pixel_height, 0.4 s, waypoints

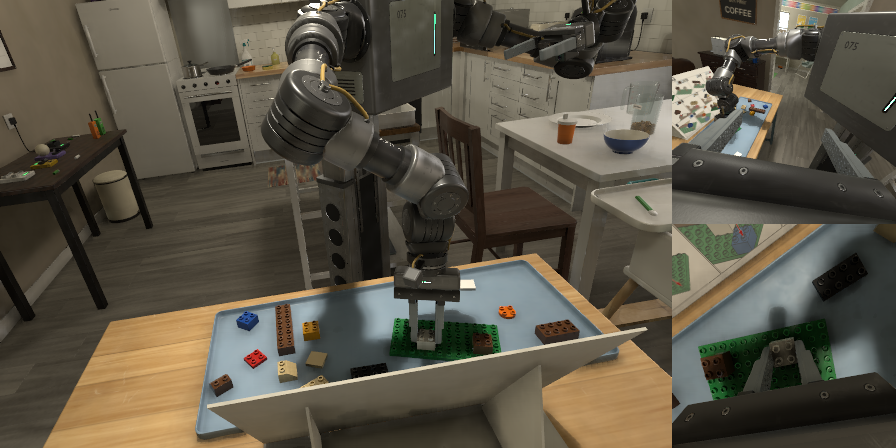R 109 537 580, -7 96 -28, -98 0 22, 31. L 401 130 975, -94 22 -26, -25 6 97, 110. Camera 568, -5 46 89, 99 10 0

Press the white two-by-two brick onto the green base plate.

R425334030500500500514 L526053438
